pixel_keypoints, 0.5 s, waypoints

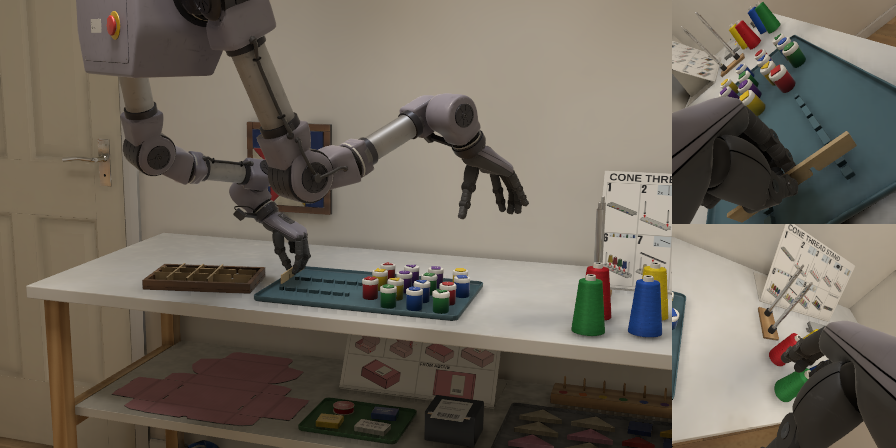R 294 -28 1866, 0 98 20, 82 -12 56, 96, tips 15 -12 123, 26 105 124, 5 106 125, -16 106 122, -40 102 103. L -107 108 2289, 8 98 17, -94 2 35, 0, tips 14 -42 124, 21 -55 125, 5 -55 125, -11 -40 62, -27 -38 56. Base. Camera 610, 0 -98 -20

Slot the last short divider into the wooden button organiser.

R649388500 L422474503423547503431547504t506465480i498521490m500517490r500499495l500499497 B500500500
